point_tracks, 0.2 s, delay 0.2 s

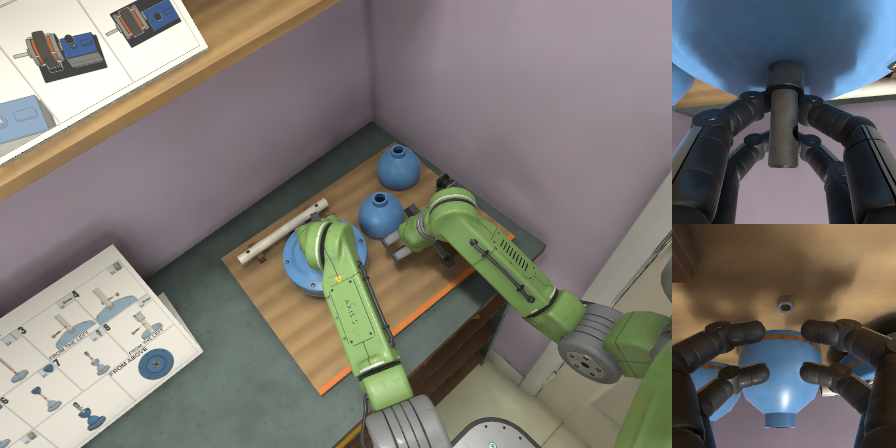R 152 30 1039, -19 18 97, -79 55 -26, 23, tips 18 -20 131, 18 20 130, -18 20 130, -18 -20 130. L -41 16 1008, -13 -8 99, -93 35 -9, 0, tips 18 6 147, 18 -5 146, -18 -6 146, -18 5 147. Base. Camera 1786, -12 -56 -82
0: (423.6, 227.3, 0.923)
1: (410.8, 231.0, 1.044)
2: (396.0, 242.0, 1.033)
3: (0.018, -0.020, 0.131)
4: (0.018, 0.020, 0.130)
5: (-0.018, 0.020, 0.130)
6: (-0.018, -0.020, 0.130)
10: (321.7, 236.5, 0.889)
11: (311.6, 231.9, 1.007)
12: (320.3, 228.6, 1.009)
13: (0.018, 0.006, 0.147)
14: (0.018, -0.005, 0.146)
15: (-0.018, -0.006, 0.146)
16: (-0.018, 0.005, 0.147)
base: (0.000, 0.000, 0.000)

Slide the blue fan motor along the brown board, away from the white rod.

0: (423.9, 227.5, 0.922)
1: (411.0, 231.2, 1.043)
2: (396.4, 242.0, 1.032)
10: (324.7, 242.4, 0.881)
11: (314.2, 237.3, 0.999)
12: (322.9, 234.0, 1.001)
13: (0.019, -0.025, 0.126)
14: (0.018, 0.035, 0.115)
15: (-0.018, 0.034, 0.115)
16: (-0.018, -0.036, 0.115)
